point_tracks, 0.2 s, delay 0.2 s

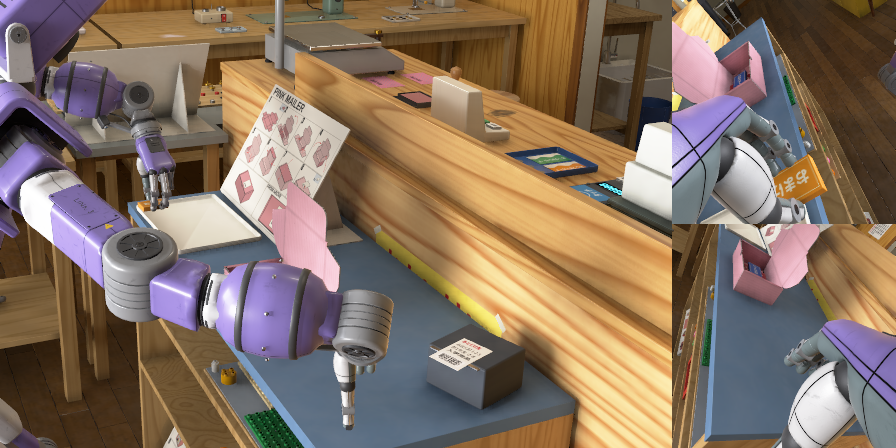R 20 237 1400, -2 87 50, 6 -50 86, 96, tips 15 -12 123, 21 105 124, 4 107 125, -12 107 122. L -390 -49 2132, -3 93 38, -54 -33 78, 30, tips 14 -23 124, 24 -67 125, 5 -67 125, -10 -43 56. Base. Camera 1670, 3 -93 -37
0: (351.8, 322.1, 1.340)
1: (347.7, 419.2, 1.350)
2: (351.3, 366.0, 1.450)
3: (0.015, -0.012, 0.123)
4: (0.021, 0.105, 0.124)
5: (0.004, 0.107, 0.125)
6: (-0.012, 0.107, 0.122)
10: (150.6, 146.7, 2.087)
11: (148.4, 196.6, 2.151)
12: (157.5, 203.9, 2.113)
13: (0.014, -0.023, 0.124)
14: (0.024, -0.067, 0.125)
15: (0.005, -0.067, 0.125)
16: (-0.010, -0.043, 0.056)
base: (0.000, 0.000, 0.000)

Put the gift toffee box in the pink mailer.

0: (351.5, 321.5, 1.340)
1: (347.5, 418.6, 1.350)
2: (351.1, 365.5, 1.450)
4: (0.021, 0.106, 0.124)
5: (0.004, 0.106, 0.125)
10: (150.5, 146.7, 2.088)
11: (149.6, 197.6, 2.147)
12: (156.0, 202.7, 2.119)
13: (0.019, -0.063, 0.108)
14: (0.021, -0.046, 0.117)
15: (0.005, -0.048, 0.116)
base: (-0.004, -0.016, 0.000)
